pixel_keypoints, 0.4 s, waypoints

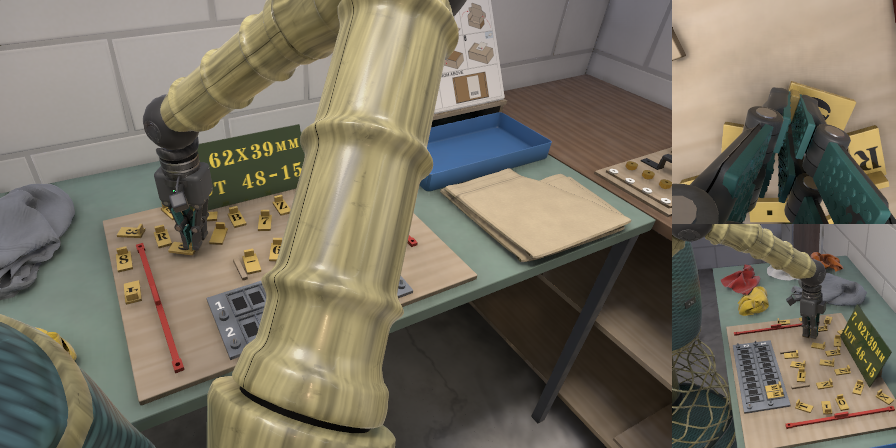R -266 20 923, -2 79 61, -99 -11 11, 5. Base. Camera 632, 2 -79 -61

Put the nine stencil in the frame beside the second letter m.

R367425475382507481372508474 B500500500
